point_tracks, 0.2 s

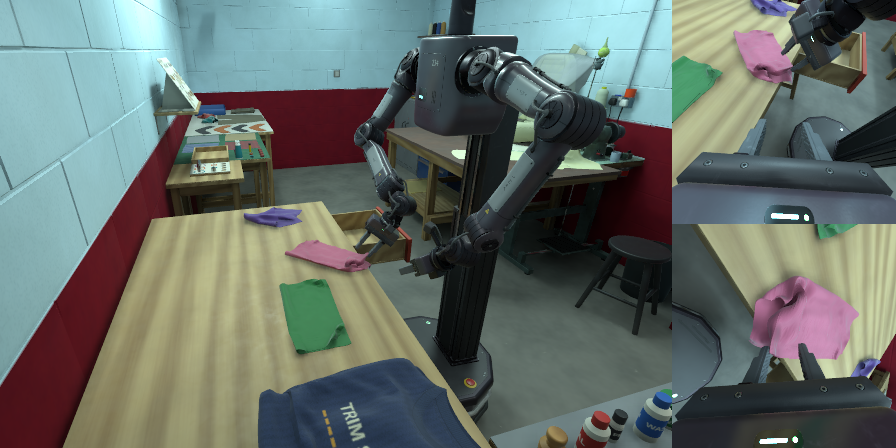R 99 88 1289, -58 70 41, -81 -57 -15, 40. L 219 128 1089, -43 28 86, 83 -24 50, 50. Base. Camera 1463, 0 -91 -42
0: (385.6, 224.0, 1.239)
1: (370.5, 253.3, 1.293)
2: (356.7, 243.5, 1.285)
10: (437.4, 258.5, 0.986)
11: (418.6, 263.3, 1.106)
12: (401.0, 270.4, 1.071)
base: (0.000, 0.000, 0.000)

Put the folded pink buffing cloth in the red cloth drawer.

0: (392.9, 223.3, 1.234)
1: (377.4, 252.8, 1.288)
2: (363.5, 242.9, 1.279)
10: (437.9, 258.4, 0.986)
11: (419.0, 263.3, 1.106)
12: (401.5, 270.4, 1.071)
base: (0.000, 0.000, -0.001)
